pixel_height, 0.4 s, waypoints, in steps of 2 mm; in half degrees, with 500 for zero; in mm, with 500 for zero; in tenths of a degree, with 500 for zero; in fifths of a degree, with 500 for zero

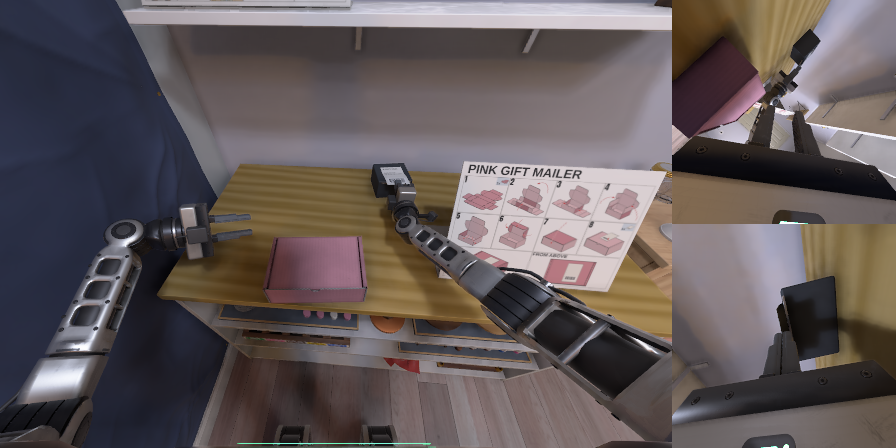R 203 460 589, 4 6 100, 0 100 -6, 0. L -211 391 350, 89 25 39, -1 -84 55, 26. Base. Head 0 48. Camera 1346, 0 74 67, 100 0 0

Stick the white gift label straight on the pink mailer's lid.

R401170470496500499500 L245224478 B500500500
